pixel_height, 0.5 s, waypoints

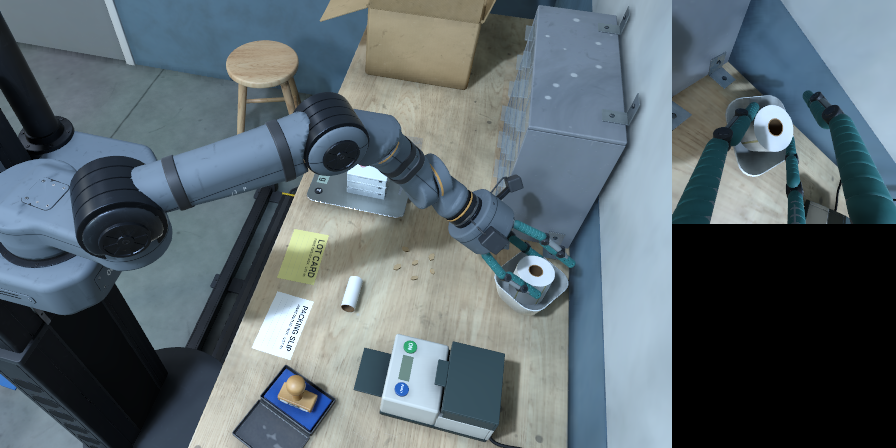R 382 839 558, 79 57 -22, 55 -82 -15, 78. Camera 928, 0 78 62, 100 0 0

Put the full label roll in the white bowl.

R543272078500499499461
